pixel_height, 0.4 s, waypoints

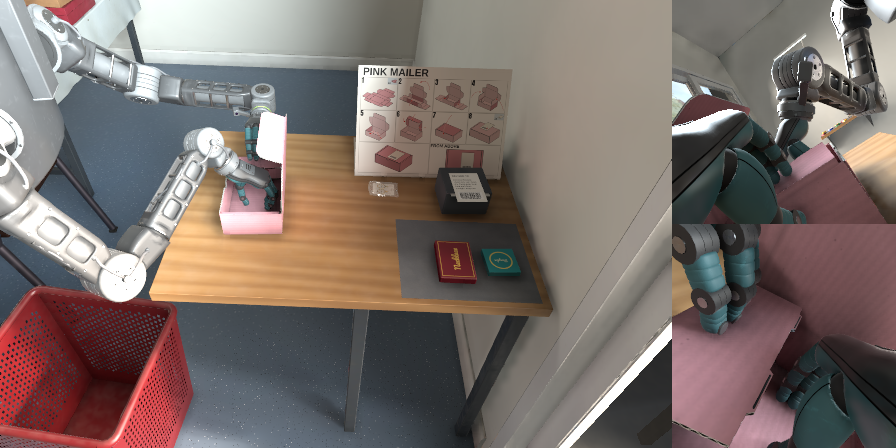R -188 844 954, 0 100 3, 100 -1 6, 38, tips 10 17 124, 20 70 125, 4 71 125, -12 73 122. L -207 786 1061, 2 67 -74, -2 74 67, 37, tips 15 -21 125, 21 -73 125, 4 -73 126, -13 -73 122. Base. Camera 861, 2 70 72, 100 -2 0

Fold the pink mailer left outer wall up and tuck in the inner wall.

R256203000499500500486t510506501i500502500m500502501r500500500 L252161065537500501499t500499500i500501500m500502499 B500500500
